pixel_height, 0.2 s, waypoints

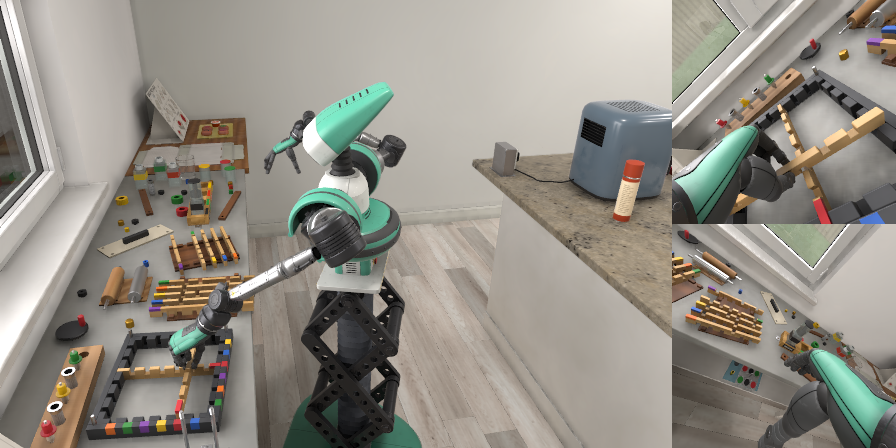R -206 721 1911, 0 100 0, -100 0 2, 96, tips 15 -12 123, 21 106 124, 4 106 125, -13 107 122, -28 104 102. L -372 905 1036, -3 100 -1, 99 3 11, 0, tips 15 -36 124, 16 -57 126, 6 -45 63, -10 -43 56, -22 -41 51. Base. Camera 962, 0 44 90, 100 1 0

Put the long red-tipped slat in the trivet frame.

R282170242 L188364055500500500499t501491497i502509496m500500500r500500500l500500500 B500500500
